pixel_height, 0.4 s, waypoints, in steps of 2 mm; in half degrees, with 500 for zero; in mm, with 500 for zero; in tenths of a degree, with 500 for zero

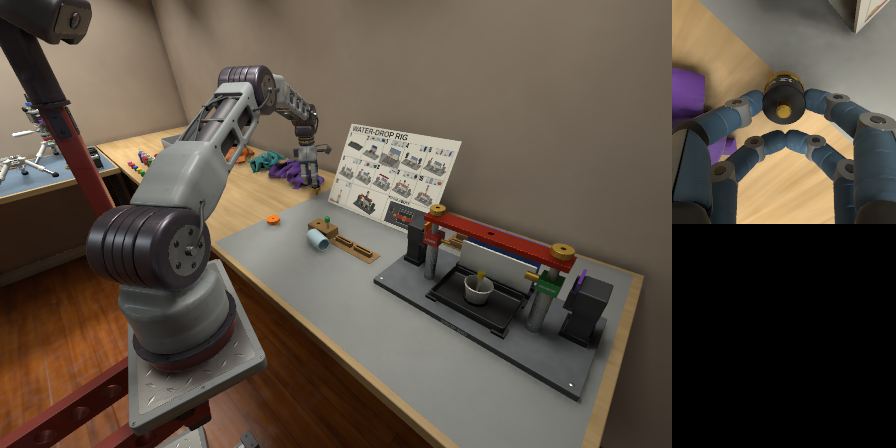R -127 470 1116, 0 100 0, -1 0 -100, 28, tips 18 -22 146, 18 23 146, -18 7 141, -18 -5 141. Base. Camera 1291, -3 52 86, 100 6 0

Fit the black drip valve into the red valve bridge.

R316170438500499500485t500518494i500474490m500492496r500507496 B500500500
